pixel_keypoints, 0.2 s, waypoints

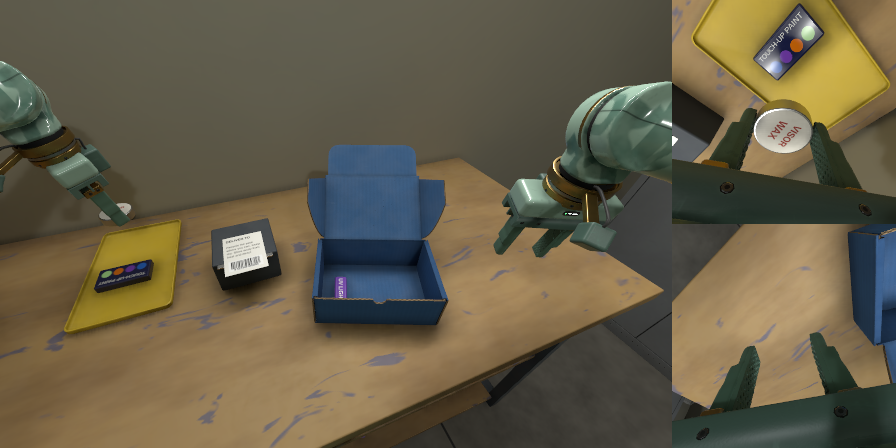R 294 36 434, 1 64 77, -100 -6 7, 50. L -411 -23 504, 9 68 73, -78 -41 48, 53. Base. Head 0 40. Camera 454, 0 -76 -64

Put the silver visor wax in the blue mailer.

R732452496705535499660530499 L260407469299481469319500480 B500500500 E499500
